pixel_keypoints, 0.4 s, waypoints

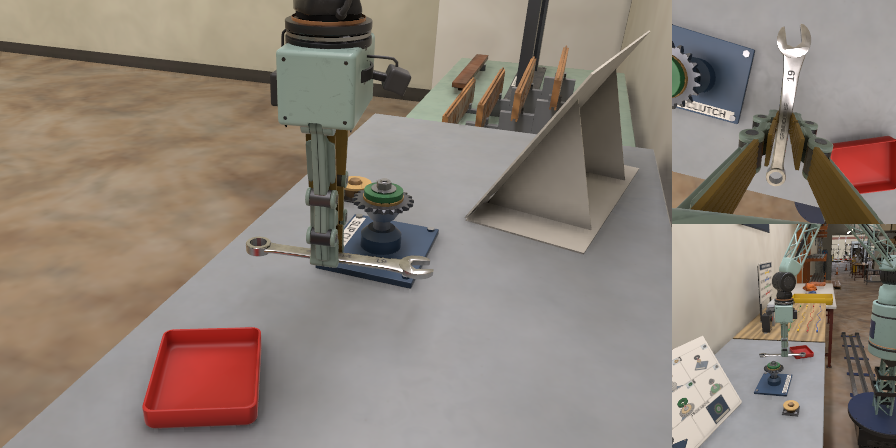R -10 22 753, -1 89 46, -22 45 -87, 19. Camera 457, 2 -89 -46

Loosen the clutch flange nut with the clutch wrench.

R477302583480432564475440589
